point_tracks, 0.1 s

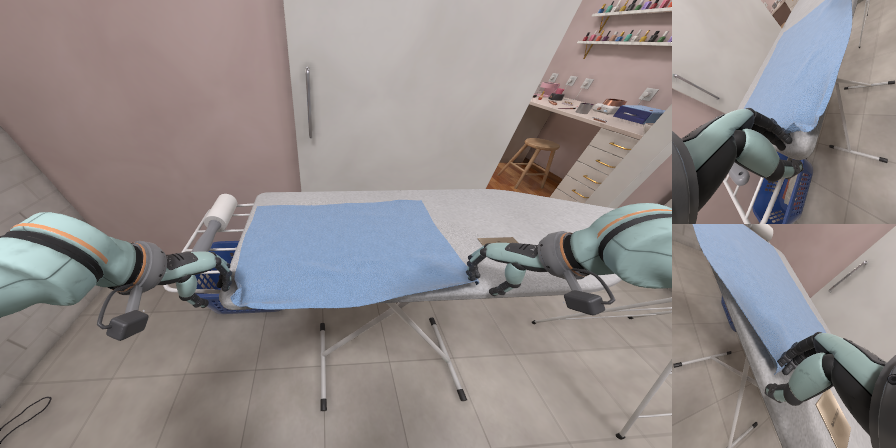R 274 108 414, -2 77 64, -52 -56 65, 25, tips 13 21 104, 18 59 105, 3 58 105. L -212 120 388, -2 76 65, -50 55 -66, 25, tips 13 -20 104, 18 -58 105, 4 -58 105. Camera 1248, 2 -77 -64
0: (518.9, 233.6, 0.337)
1: (495.4, 290.8, 0.399)
2: (472.2, 273.1, 0.428)
3: (0.013, 0.021, 0.104)
4: (0.018, 0.059, 0.105)
5: (0.003, 0.058, 0.105)
10: (183.3, 243.2, 0.310)
11: (200.6, 302.4, 0.373)
12: (223.4, 282.6, 0.403)
13: (0.013, -0.020, 0.104)
14: (0.018, -0.058, 0.105)
15: (0.004, -0.058, 0.105)

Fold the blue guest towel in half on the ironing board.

0: (527.6, 215.7, 0.329)
1: (503.1, 277.9, 0.389)
2: (477.5, 259.0, 0.422)
3: (0.013, 0.019, 0.104)
4: (0.018, 0.061, 0.105)
5: (0.003, 0.060, 0.105)
10: (175.5, 224.4, 0.301)
11: (194.4, 288.9, 0.363)
12: (218.5, 268.6, 0.395)
13: (0.013, -0.019, 0.104)
14: (0.018, -0.059, 0.105)
15: (0.004, -0.059, 0.105)
